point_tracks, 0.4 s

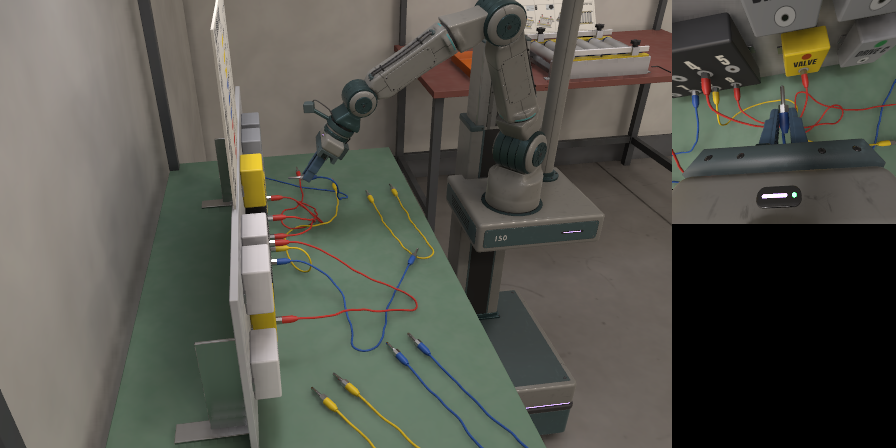R -67 -120 1438, -54 74 40, -6 -51 86, 14. Base. Camera 821, -2 -85 -52
0: (334.0, 133.8, 1.390)
1: (307.4, 176.5, 1.424)
2: (307.1, 170.5, 1.453)
base: (0.000, 0.000, 0.000)

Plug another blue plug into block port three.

0: (331.9, 150.9, 1.292)
1: (303.8, 195.7, 1.328)
2: (303.2, 191.7, 1.345)
